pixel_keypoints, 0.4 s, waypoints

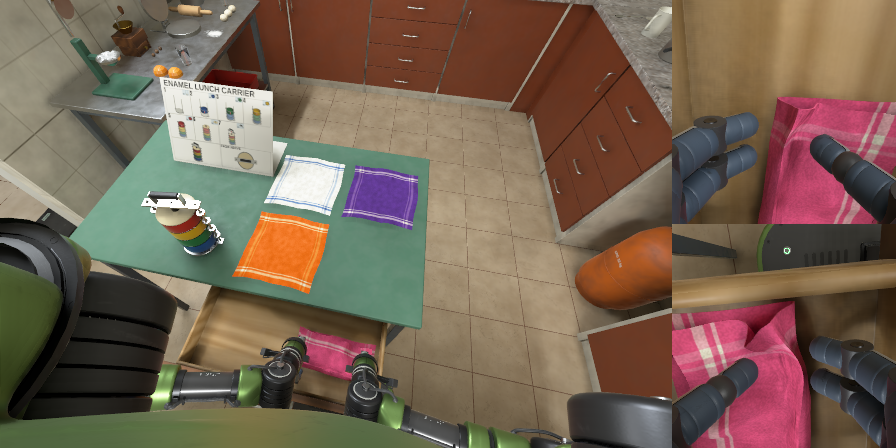R 70 434 802, 0 53 85, -21 83 -52, 33, tips 0 -25 146, 12 25 147, -12 24 147. L -110 402 823, 0 53 85, 21 -83 52, 33, tips 0 25 146, 12 -24 146, -12 -24 147. Base. Camera 1653, 0 -53 -85

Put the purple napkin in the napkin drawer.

R543665382t500500500i500501500m500501500 L464639384471643398466668401t500501500i500500500m500500500 B500500500
